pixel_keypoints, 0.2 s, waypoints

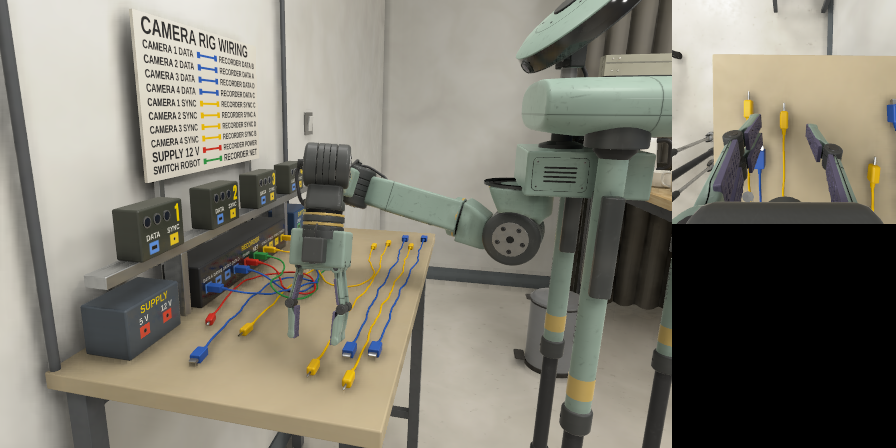R -30 156 711, -7 100 -4, -97 -6 25, 56. Base. Camera 381, 0 -97 -23

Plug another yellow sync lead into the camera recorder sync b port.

R485551506494672511464666501 B500500500
